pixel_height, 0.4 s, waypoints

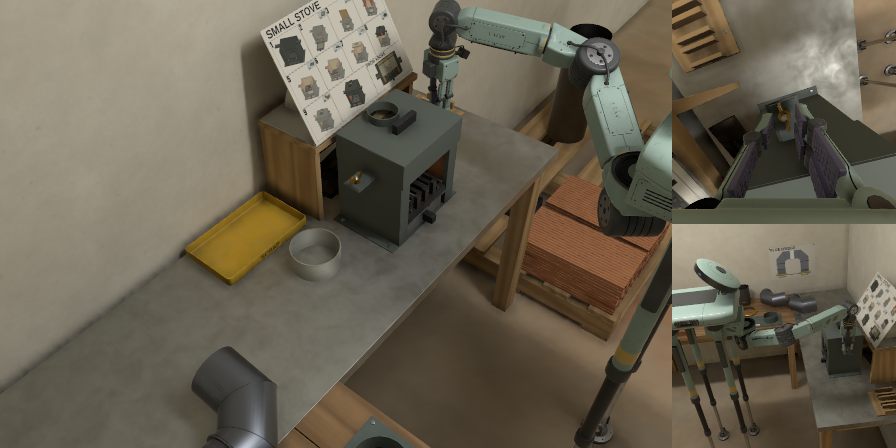R 233 1017 1467, 0 100 0, 52 0 -86, 27. Base. Camera 1266, -3 71 71, 100 4 0

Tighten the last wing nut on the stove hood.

R447096277500498500533 B500500500
